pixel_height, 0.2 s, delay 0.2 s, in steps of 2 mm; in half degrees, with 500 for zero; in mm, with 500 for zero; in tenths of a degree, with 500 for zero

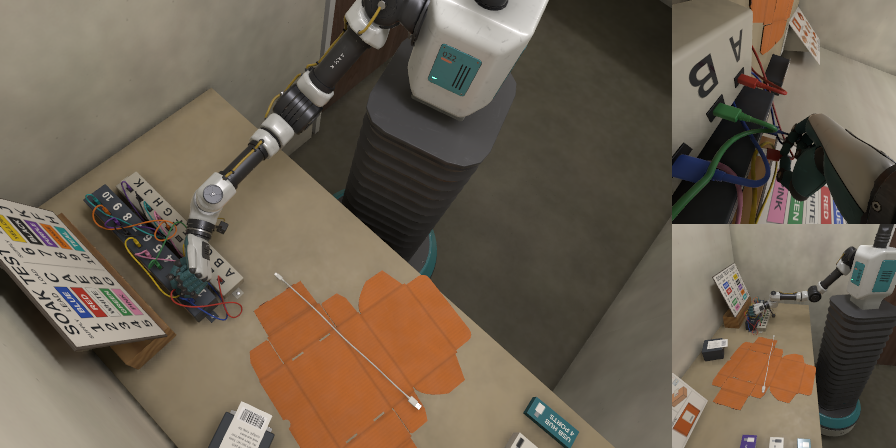R -259 1109 299, -69 32 -65, 64 -14 -76, 0, tips 15 38 107, 20 51 108, 7 45 65, -10 42 57, -22 42 52. Base. Camera 2041, 10 91 40, 99 -11 0

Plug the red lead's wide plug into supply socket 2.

R173291465500500500500t503505498i500495497m500500501r500500501l500499501 B500500500
